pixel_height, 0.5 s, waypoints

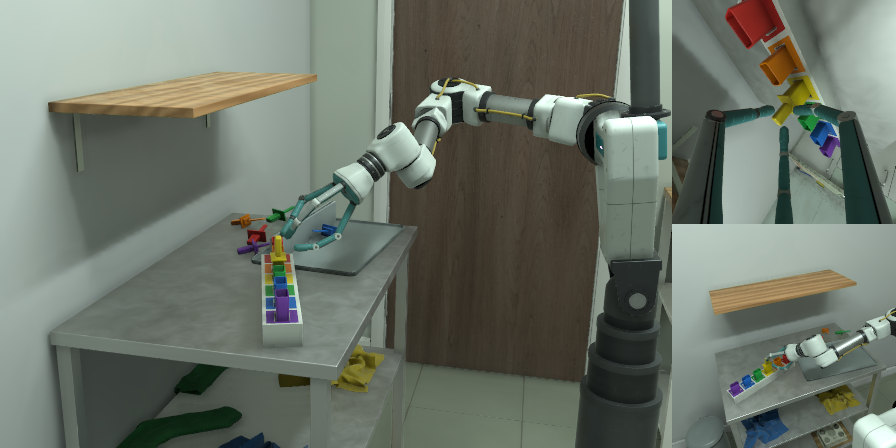R -87 437 1462, -73 59 -33, 55 23 -81, 32, tips 0 -23 199, 19 11 199, -19 11 199. Base. Camera 567, 0 27 96, 100 -1 0

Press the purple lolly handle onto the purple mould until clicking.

R272214138552464500501t500500500i500500500m500500500 B500500500
